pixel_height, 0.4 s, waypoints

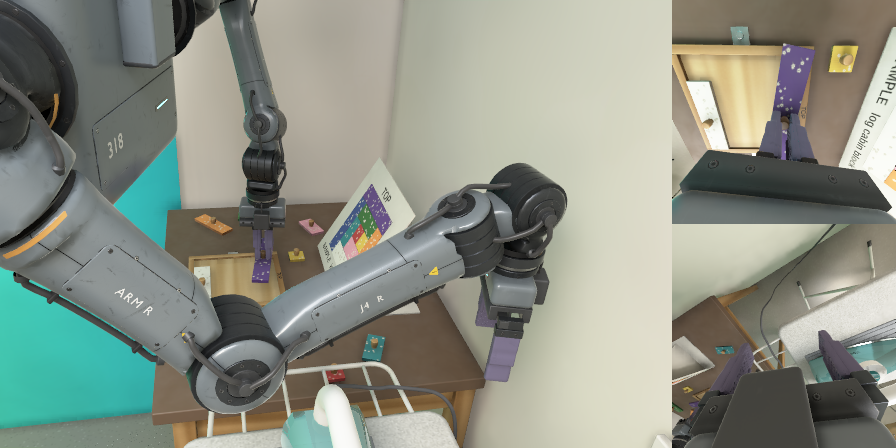R 231 507 603, 0 100 0, -10 0 -100, 94. L -119 711 1120, 1 100 -3, 100 -1 3, 12. Base. Camera 782, 3 49 87, 100 -6 0

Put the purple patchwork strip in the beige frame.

R491342275 L267263046499480500488 B500500500
